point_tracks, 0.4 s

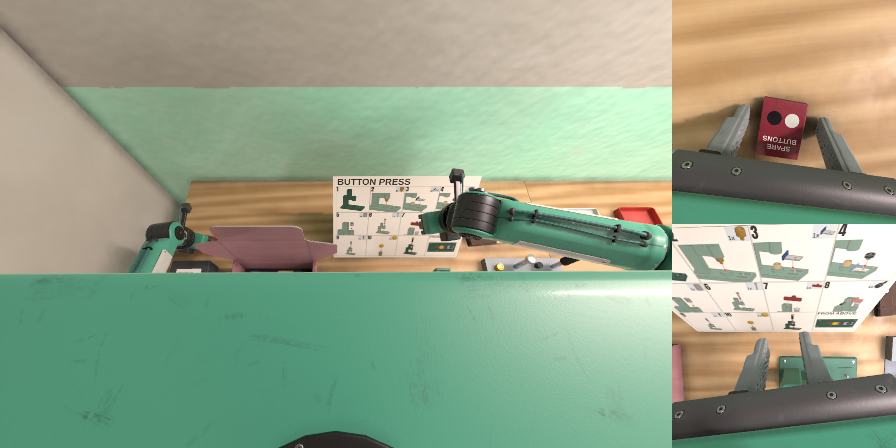R 243 -1 717, -5 7 100, 99 -15 6, 32. L -448 61 967, 8 15 99, 96 25 -12, 71. Base. Camera 1696, 0 -43 -90
0: (451.3, 218.6, 0.598)
1: (419.7, 224.3, 0.715)
2: (439.3, 221.2, 0.719)
10: (184.7, 237.3, 0.849)
11: (217.9, 244.0, 0.962)
12: (194.2, 237.3, 0.973)
base: (0.000, 0.000, 0.000)

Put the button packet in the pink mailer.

0: (451.3, 218.6, 0.597)
1: (419.7, 224.4, 0.715)
2: (439.3, 221.3, 0.719)
10: (184.7, 237.0, 0.849)
11: (217.1, 243.5, 0.963)
12: (195.0, 237.3, 0.973)
